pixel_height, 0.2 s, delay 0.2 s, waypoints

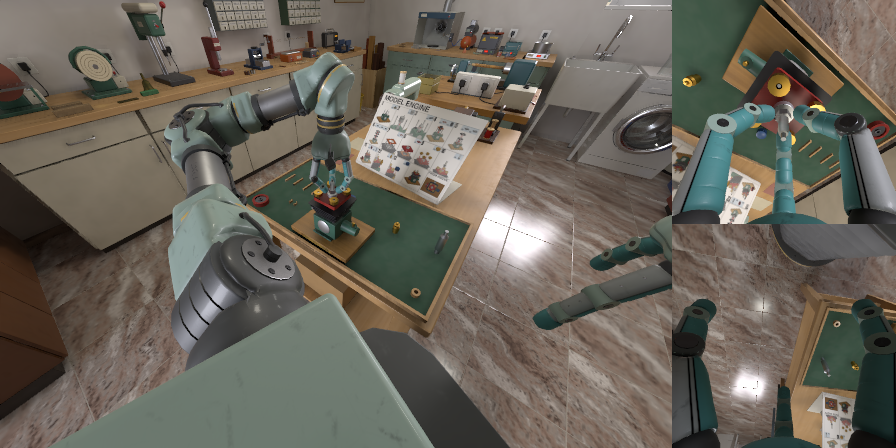R 309 242 101, 0 100 0, -52 0 85, 142, tips 0 -82 147, 71 41 147, -71 41 147. L -11 348 494, 0 100 0, -87 0 -49, 24, tips 0 20 146, 17 -10 147, -17 -10 146. Base. Head 59 45. Camera 534, 0 70 71, 100 0 0

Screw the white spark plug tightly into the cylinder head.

R623316292500500500500 L331188175500501500492t500496500i496503500m503502500
